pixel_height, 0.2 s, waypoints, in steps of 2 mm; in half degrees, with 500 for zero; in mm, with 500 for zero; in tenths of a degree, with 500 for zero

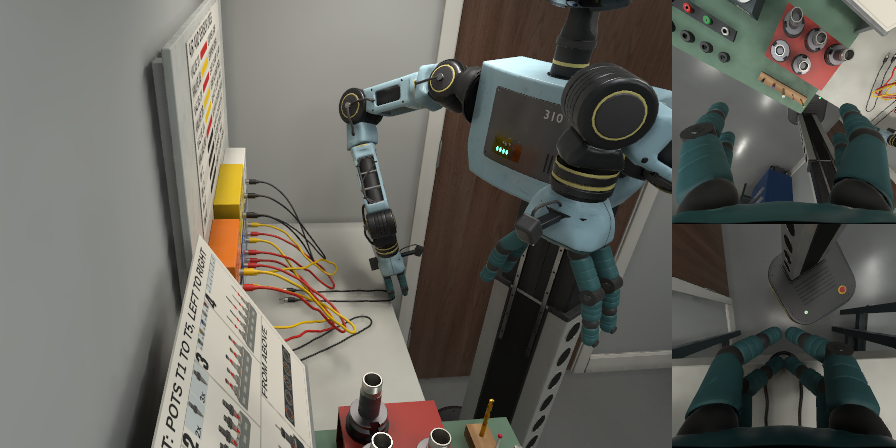R 211 827 1099, 29 96 2, 9 0 -100, 3, tips 19 -10 131, 19 9 131, -19 7 130, -19 -8 130. L 257 342 458, 0 100 0, -60 0 80, 112, tips 19 66 131, 19 -66 131, -19 -66 131, -19 66 131. Base. Camera 1646, 3 49 87, 100 -5 0

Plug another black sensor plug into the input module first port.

R409292405500500499501t500500500i500500501m500504502r500496501 L544294652 B500500500
